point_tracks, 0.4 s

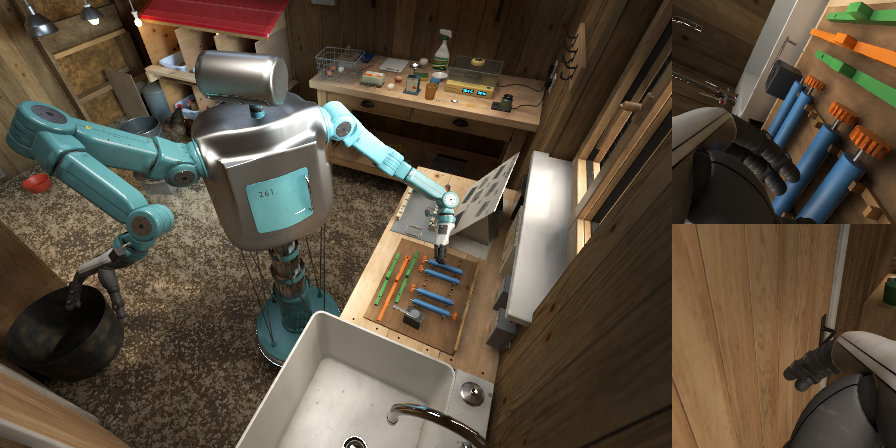R -500 176 724, -12 99 12, -98 -13 16, 96, tips 15 -12 123, 21 106 124, 4 106 125. L 418 132 1354, 24 87 43, 44 -49 75, 31, tips 16 -24 125, 24 -69 125, 6 -70 126. Base. Camera 1139, -2 -69 -72
0: (97.5, 251.3, 0.710)
1: (119.8, 312.3, 0.714)
2: (71.6, 302.7, 0.733)
3: (0.015, -0.012, 0.123)
4: (0.021, 0.106, 0.124)
5: (0.004, 0.106, 0.125)
10: (438.6, 230.5, 1.302)
11: (443.4, 253.3, 1.373)
12: (440.7, 260.7, 1.335)
13: (0.016, -0.024, 0.125)
14: (0.024, -0.069, 0.125)
15: (0.006, -0.070, 0.126)
base: (0.000, 0.000, 0.000)

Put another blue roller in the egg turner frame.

0: (97.6, 251.5, 0.710)
1: (119.9, 312.5, 0.714)
2: (71.7, 302.9, 0.733)
10: (439.6, 237.5, 1.315)
11: (444.3, 259.8, 1.385)
12: (441.6, 267.3, 1.347)
14: (0.024, -0.070, 0.125)
